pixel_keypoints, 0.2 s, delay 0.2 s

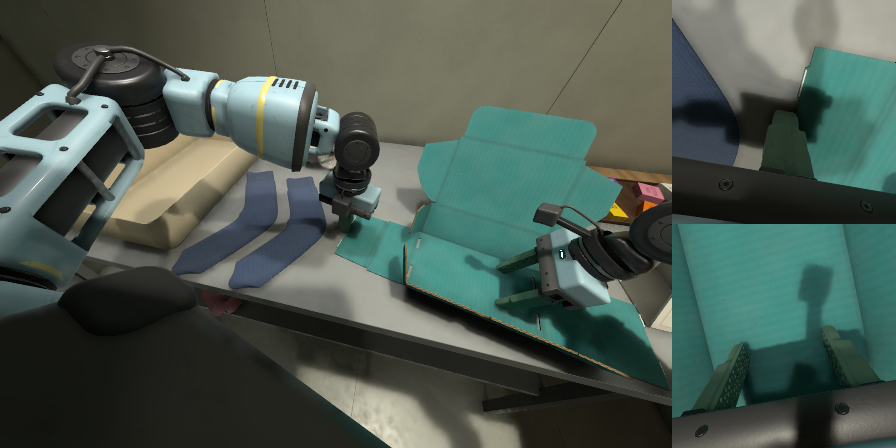R 310 111 409, -35 50 80, 46 -65 61, 69. L 21 7 512, -6 66 75, 89 37 -26, 0. Base. Head 30 47. Camera 1191, 0 -68 -73

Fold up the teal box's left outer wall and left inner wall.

R741561530664628519665566525 L513424458521497450509493460 B500500500
